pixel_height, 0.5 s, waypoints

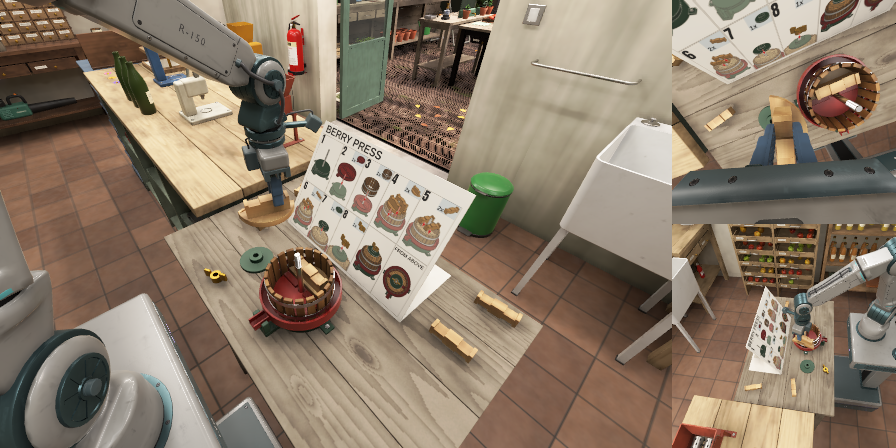R -122 368 494, 0 100 0, 39 0 -92, 21. Base. Camera 582, 0 67 74, 100 0 0

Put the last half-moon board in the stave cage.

R279206246500567500479 B500500500
